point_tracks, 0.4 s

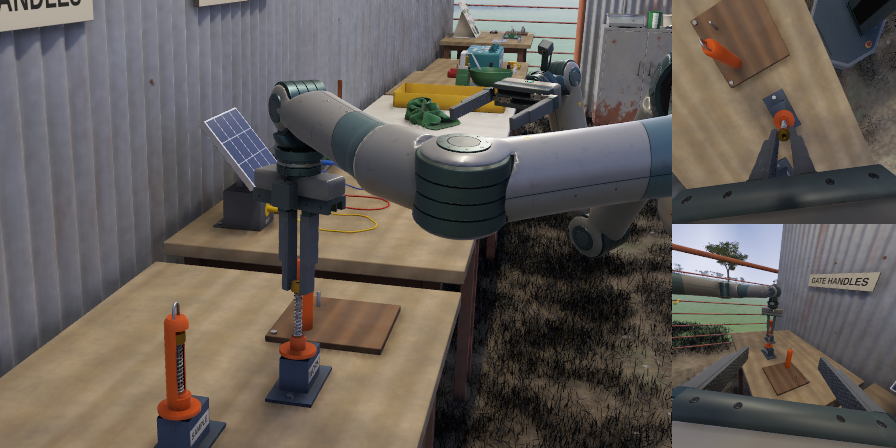R 281 -202 1677, -70 39 -60, -70 -22 68, 128. L -55 86 1292, -2 96 28, 83 17 -52, 20. Base. Camera 627, 2 -96 -29
0: (520.0, 97.2, 1.749)
1: (516.3, 121.7, 1.627)
2: (452.7, 111.2, 1.728)
10: (297.9, 202.4, 1.258)
11: (308.3, 284.7, 1.281)
12: (286.1, 279.0, 1.302)
base: (0.000, 0.000, 0.000)

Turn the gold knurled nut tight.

0: (520.1, 97.3, 1.749)
1: (516.4, 121.7, 1.627)
2: (452.8, 111.2, 1.728)
10: (297.6, 202.5, 1.257)
11: (295.9, 285.6, 1.277)
12: (298.5, 278.0, 1.307)
